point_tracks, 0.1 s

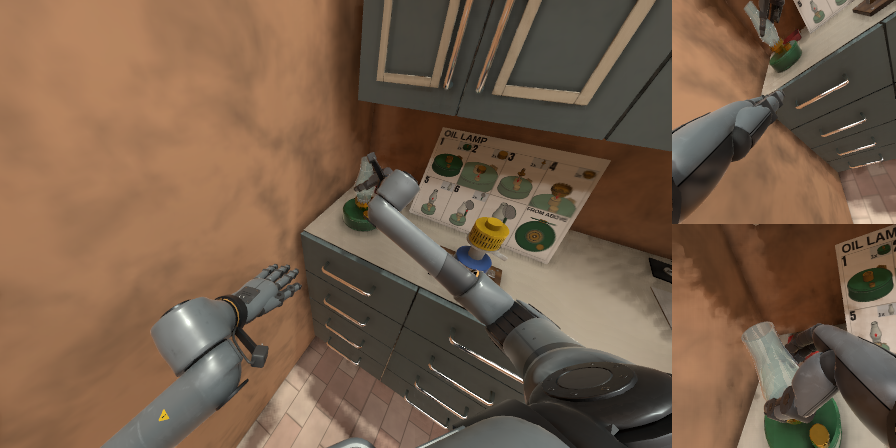R 94 -127 725, -58 7 81, 69 -48 54, 57, tips 17 10 123, 27 82 124, 6 85 124, -13 42 57. L -140 198 514, 3 66 75, -29 73 -62, 29, tips 58 -103 74, 34 -145 95, 6 -153 102, -22 -144 97. Base. Head -17 41. Camera 531, 0 -75 -66
0: (395.1, 172.9, 0.628)
1: (357.0, 187.3, 0.704)
2: (372.4, 177.9, 0.746)
3: (0.017, 0.010, 0.123)
4: (0.027, 0.082, 0.124)
5: (0.006, 0.085, 0.124)
6: (-0.013, 0.042, 0.057)
10: (256.8, 287.8, 0.424)
11: (266.7, 322.8, 0.499)
12: (276.9, 301.5, 0.529)
13: (0.058, -0.103, 0.074)
14: (0.034, -0.145, 0.095)
15: (0.006, -0.153, 0.102)
16: (-0.022, -0.144, 0.097)
base: (0.000, 0.000, 0.000)
head: (-0.300, 0.722)

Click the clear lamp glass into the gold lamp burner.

0: (394.9, 174.0, 0.630)
1: (358.6, 187.3, 0.711)
2: (370.9, 179.6, 0.744)
3: (0.018, 0.028, 0.121)
4: (0.026, 0.074, 0.124)
5: (0.006, 0.073, 0.123)
6: (-0.013, 0.041, 0.057)
10: (256.8, 287.8, 0.424)
11: (266.8, 322.8, 0.499)
12: (276.9, 301.5, 0.529)
13: (0.058, -0.104, 0.074)
14: (0.033, -0.144, 0.095)
15: (0.006, -0.152, 0.102)
16: (-0.022, -0.144, 0.096)
